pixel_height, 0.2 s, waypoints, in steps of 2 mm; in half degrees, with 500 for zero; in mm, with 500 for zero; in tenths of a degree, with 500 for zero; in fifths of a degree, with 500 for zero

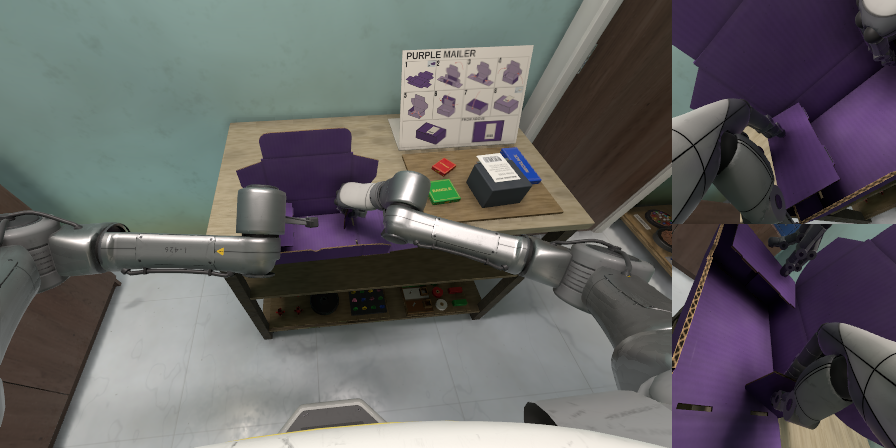R 35 615 508, -3 94 35, -93 -16 34, 0, tips 18 45 132, 18 57 135, 7 49 68, -11 47 60. L -151 564 408, -14 99 -2, 18 0 -98, 104, tips 7 20 129, 25 -112 135, 7 -124 134, -11 -76 131. Base. Head -5 52. Camera 1476, 0 79 61, 100 0 0

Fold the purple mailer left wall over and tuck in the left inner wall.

R348214427499500499500t508528486i506470484m500500500r500501500 L273234451505500500499t500500500i500497499m500507502r500500500 B500500500
